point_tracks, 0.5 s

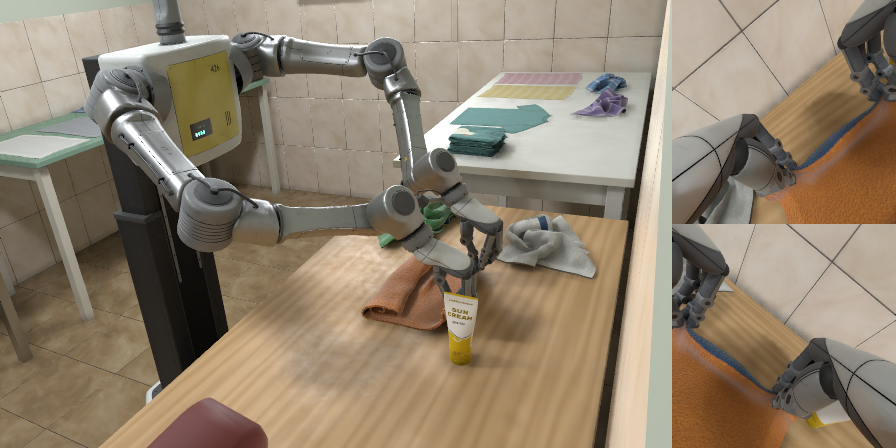R 239 156 1124, 12 91 40, 91 6 -41, 0, tips 17 40 135, 25 55 136, 7 56 138, -11 51 132. L 325 84 1267, 12 91 40, -83 -14 55, 0, tips 17 -40 135, 26 -55 136, 7 -54 136, -12 -52 132. Base. Camera 686, -9 -91 -42
0: (452.6, 248.0, 1.076)
1: (450.0, 301.0, 1.128)
2: (460.0, 302.2, 1.120)
3: (0.017, 0.040, 0.135)
4: (0.025, 0.055, 0.136)
5: (0.007, 0.056, 0.138)
6: (-0.011, 0.051, 0.132)
10: (479.4, 211.2, 1.219)
11: (475.8, 259.5, 1.273)
12: (484.4, 261.1, 1.262)
13: (0.017, -0.040, 0.135)
14: (0.026, -0.055, 0.136)
15: (0.007, -0.054, 0.136)
16: (-0.012, -0.052, 0.132)
base: (0.000, 0.000, 0.000)

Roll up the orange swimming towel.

0: (423.4, 224.9, 1.085)
1: (427.1, 279.5, 1.133)
2: (436.8, 279.7, 1.124)
3: (0.024, 0.085, 0.110)
4: (0.019, 0.031, 0.124)
5: (0.005, 0.038, 0.128)
10: (455.1, 191.2, 1.229)
11: (456.6, 240.9, 1.277)
12: (464.9, 241.6, 1.266)
13: (0.023, -0.086, 0.110)
14: (0.018, -0.029, 0.123)
15: (0.005, -0.039, 0.128)
16: (-0.012, -0.051, 0.132)
